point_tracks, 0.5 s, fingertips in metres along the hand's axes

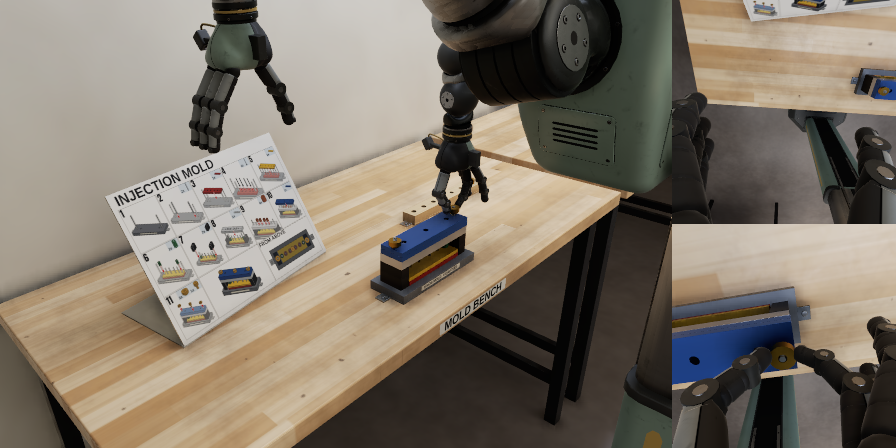R 253 -44 1237, 4 89 45, 77 -32 55, 18, tips 0 -20 144, 23 78 145, 0 16 146, -23 79 145. L -128 -143 838, 4 89 45, 72 -33 60, 126, tips 0 76 145, 23 -74 147, 0 -74 147, -23 -74 147. Base. Camera 655, -4 -89 -45
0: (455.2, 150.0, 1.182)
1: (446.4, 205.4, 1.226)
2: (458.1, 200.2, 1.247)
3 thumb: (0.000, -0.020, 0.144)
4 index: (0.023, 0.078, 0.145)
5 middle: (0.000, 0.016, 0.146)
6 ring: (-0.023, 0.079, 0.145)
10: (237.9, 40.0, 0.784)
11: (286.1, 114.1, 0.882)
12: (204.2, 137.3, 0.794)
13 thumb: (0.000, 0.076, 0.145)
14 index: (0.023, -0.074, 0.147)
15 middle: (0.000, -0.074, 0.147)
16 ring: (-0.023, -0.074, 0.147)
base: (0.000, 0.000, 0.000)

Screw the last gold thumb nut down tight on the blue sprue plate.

0: (456.3, 149.7, 1.183)
1: (448.0, 202.0, 1.241)
2: (458.9, 203.2, 1.233)
3 thumb: (0.000, -0.005, 0.138)
4 index: (0.023, 0.077, 0.145)
5 middle: (0.000, -0.007, 0.136)
10: (238.0, 39.9, 0.785)
11: (286.2, 114.1, 0.882)
12: (204.4, 137.1, 0.794)
